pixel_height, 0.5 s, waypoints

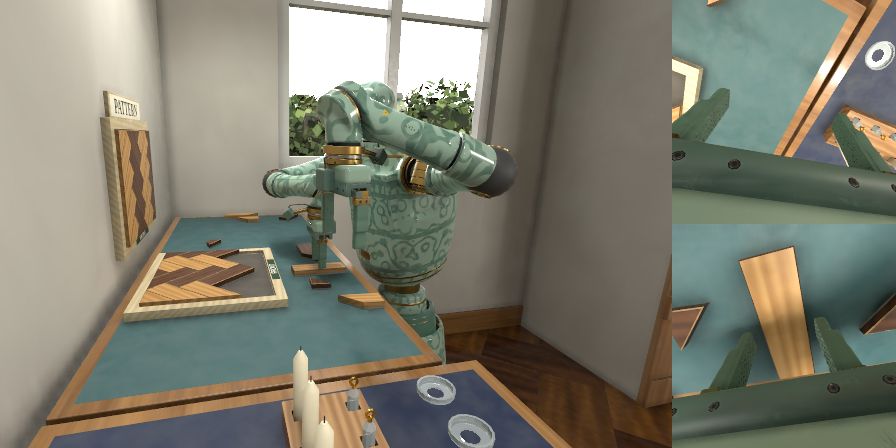R -40 340 1008, 1 100 1, -29 0 96, 64. L 16 165 641, 1 100 0, 44 0 -90, 110. Base. Camera 378, 1 23 97, 100 -3 0

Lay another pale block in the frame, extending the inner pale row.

R318263024500500500500 L341232213 B500500500
